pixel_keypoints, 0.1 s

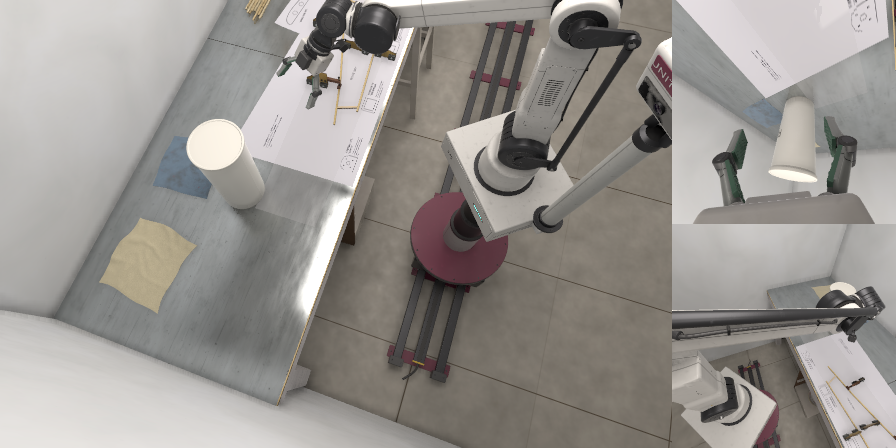R -113 -372 1163, -45 44 78, 66 75 -4, 106. Base. Camera 2121, -5 -33 -94

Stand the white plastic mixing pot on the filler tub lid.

R499237540465259535489311527 B500500500
